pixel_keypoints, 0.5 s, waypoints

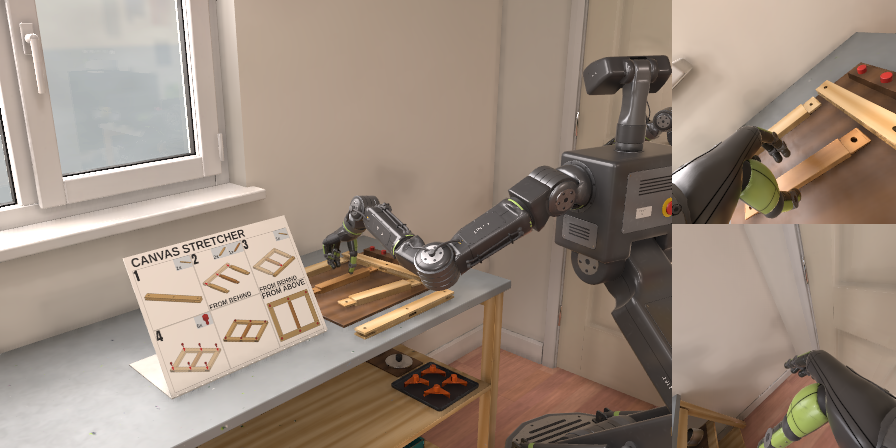R 850 -219 2050, -78 60 20, 17 -9 98, 96, tips 15 -12 123, 21 106 124, 4 106 125, -13 107 122, -28 104 102. L 20 120 1803, 2 95 30, 68 20 -71, 45, tips 15 -17 124, 24 -76 125, 6 -76 125, -10 -40 66, -21 -39 59. Base. Camera 712, -2 -95 -30

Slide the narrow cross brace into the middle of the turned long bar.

R793362500 L505509503512572505500566500t500493499i499503499m500503499r500500499l500500500 B500500500
